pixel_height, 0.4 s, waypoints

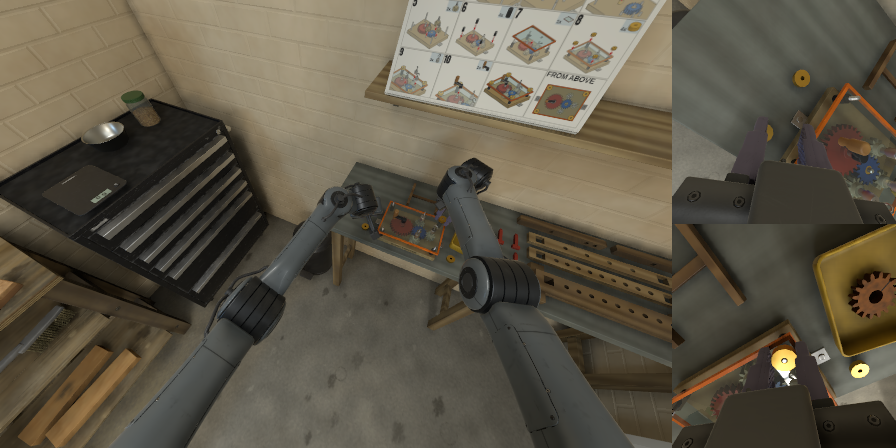R 375 640 453, 0 100 0, 69 0 -73, 26. L 112 623 466, 22 86 45, 97 -26 2, 35. Base. Head 0 56. Camera 708, 0 83 56, 100 0 0

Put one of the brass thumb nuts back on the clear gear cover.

R442218066500611499489 L367212085 B500500500
